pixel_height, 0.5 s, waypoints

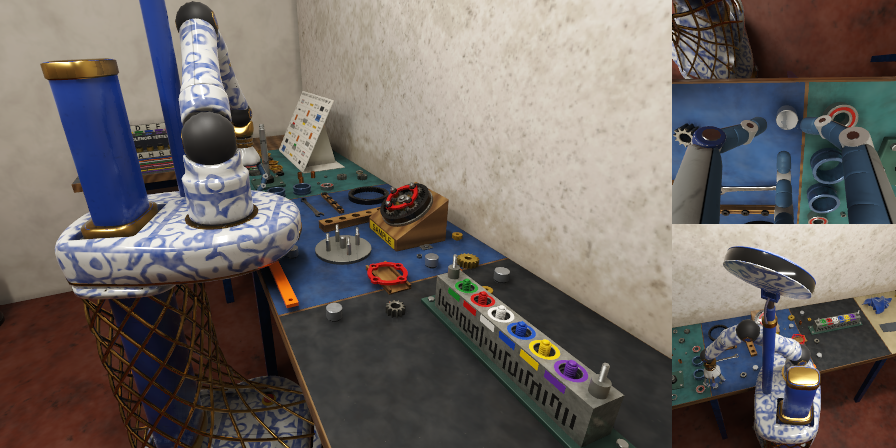R -308 439 1279, 0 100 -1, 18 1 98, 45, tips 0 -31 147, 26 15 146, -27 15 146. Base. Camera 509, -2 41 91, 100 4 0

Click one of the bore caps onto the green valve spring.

R249200030500500500491t500505498i494497498m506497498 B500500500
